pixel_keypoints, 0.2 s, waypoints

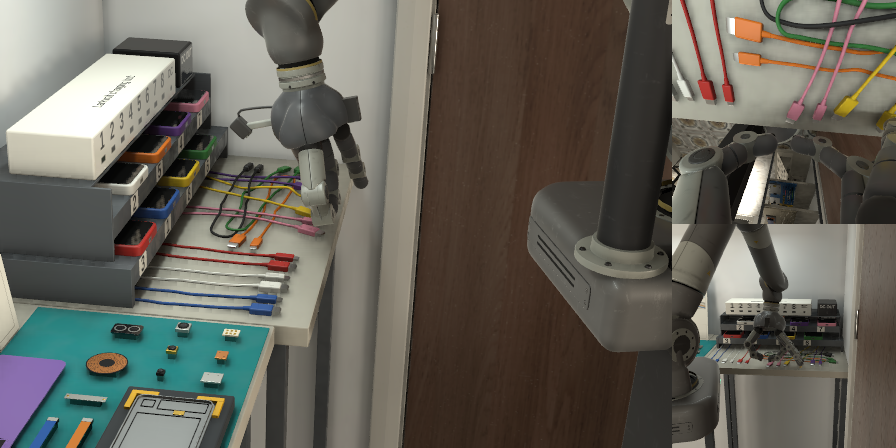R -8 -9 1387, 19 94 27, 13 -30 95, 15, tips 0 -20 158, 30 124 157, 0 18 160, -30 125 157. Base. Camera 1415, 4 -92 -39

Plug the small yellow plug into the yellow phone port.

R476355505491492505494480505t500500501i500501498m500500500r500501500
